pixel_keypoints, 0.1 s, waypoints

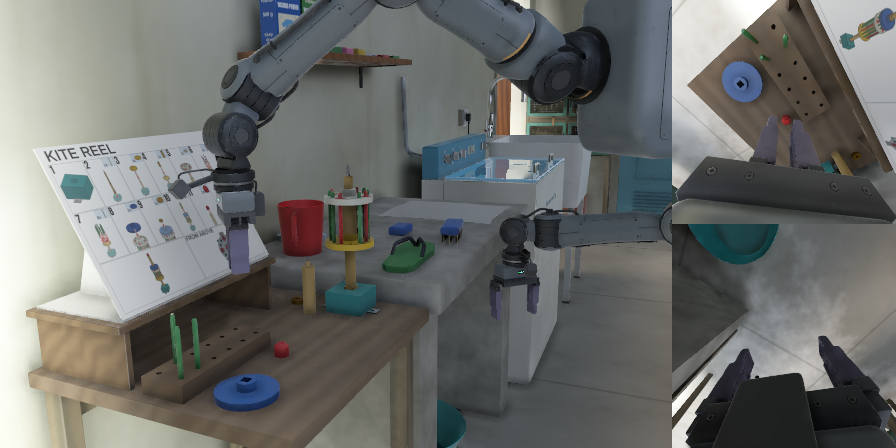R 447 218 1572, 3 98 21, 95 -9 30, 94. L -158 64 1021, 3 98 21, -30 -19 94, 21. Base. Camera 1147, -3 -98 -21

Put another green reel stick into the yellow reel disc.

R677559500 L373467470377573474380584467 B500500500
